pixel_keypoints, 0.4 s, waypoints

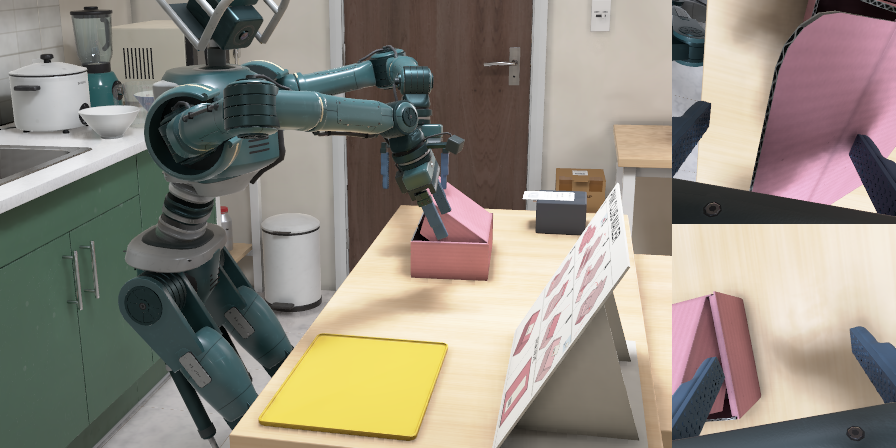R 195 -9 1721, 43 84 33, -16 43 -89, 99. L 162 -84 1939, 0 99 10, 98 2 -20, 109. Base. Camera 609, -2 -96 -27

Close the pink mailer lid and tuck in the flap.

R634408504649476509647519503 L573363503601450504543448503 B500500500
